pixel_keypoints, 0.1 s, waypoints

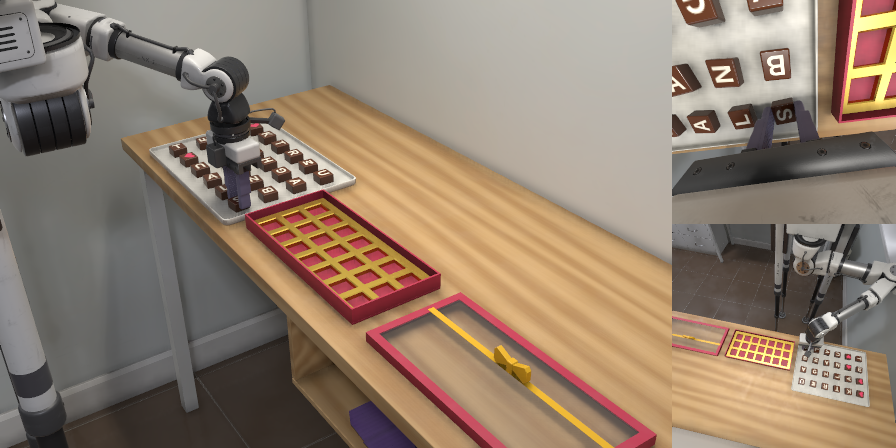R -176 -48 1471, 5 87 50, 59 38 -71, 29. Base. Camera 706, -4 -87 -50

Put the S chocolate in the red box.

R399337486398424484414434489 B500500500
